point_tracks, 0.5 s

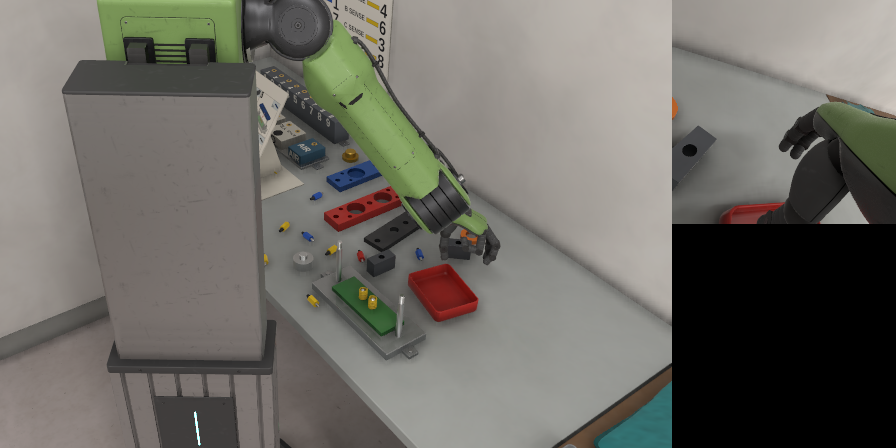R 270 65 1605, 2 86 51, 99 5 -12, 71, tips 15 4 124, 24 89 125, 6 89 125, -10 40 66. Base. Camera 1085, 2 -80 -60
0: (468.8, 204.1, 1.544)
1: (442.9, 253.4, 1.611)
2: (487.0, 255.6, 1.600)
3: (0.015, 0.004, 0.124)
4: (0.024, 0.089, 0.125)
5: (0.006, 0.089, 0.125)
6: (-0.010, 0.040, 0.066)
base: (0.000, 0.000, 0.000)

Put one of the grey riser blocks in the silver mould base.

0: (468.5, 203.9, 1.545)
1: (442.8, 253.3, 1.611)
2: (486.7, 255.4, 1.601)
4: (0.024, 0.090, 0.125)
5: (0.006, 0.090, 0.125)
6: (-0.010, 0.040, 0.065)
base: (0.095, -0.001, -0.012)
